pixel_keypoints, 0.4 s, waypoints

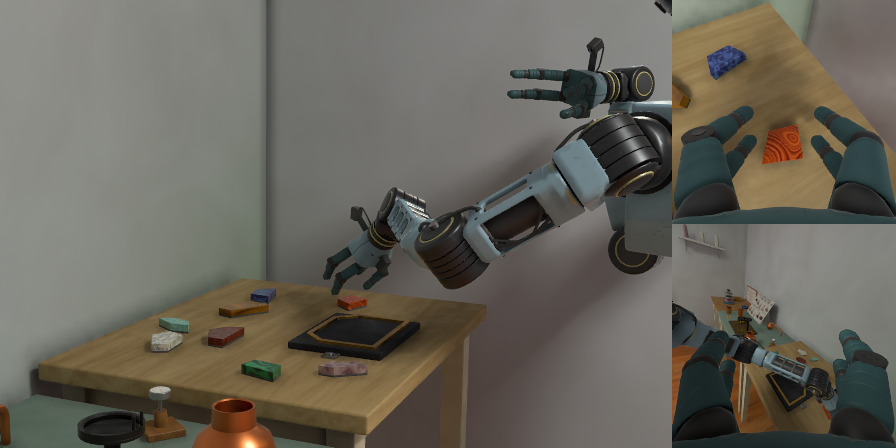R 357 -227 1634, -85 14 -50, -52 -36 77, 112, tips 19 -66 131, 19 66 131, -19 66 131, -19 -66 131. L 25 110 1863, -44 61 66, 79 -9 61, 63, tips 19 39 131, 19 -40 131, -19 -40 131, -19 40 131. Base. Camera 464, 1 -99 -16

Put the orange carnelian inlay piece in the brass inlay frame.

L539546502526595501495603503t500500500i500501500m500501500r500499500
